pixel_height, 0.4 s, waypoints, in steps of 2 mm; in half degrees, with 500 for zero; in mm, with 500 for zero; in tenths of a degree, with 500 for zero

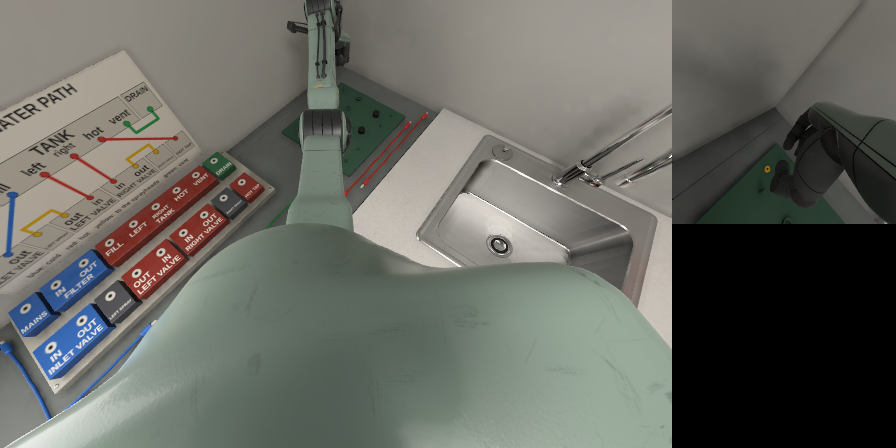R -12 519 832, 0 100 0, 35 0 94, 9, tips 22 36 129, 24 77 131, 8 52 89, -13 49 79. Base. Camera 1512, 0 91 41, 100 0 0

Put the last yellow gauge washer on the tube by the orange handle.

R332080481500500500501t500500500m500500500r500500499 B500500500
